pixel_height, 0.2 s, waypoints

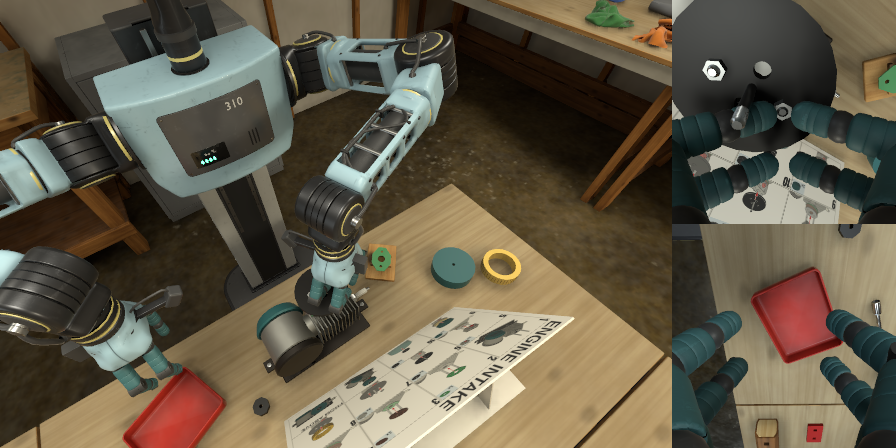R -309 507 151, 1 100 0, 55 0 -84, 54, tips 18 -35 131, 19 35 131, -19 34 131, -19 -35 131. L -30 544 273, 0 100 0, 41 0 91, 7, tips 19 11 109, 19 -12 109, -19 -11 109, -19 11 109. Base. Camera 723, -5 79 61, 100 7 0

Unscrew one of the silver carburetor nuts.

R156354216500500500501t500500500i500500500m500500500r500500500 L339287179500511500501t500500500i500500500m500500500r500500500 B500500500
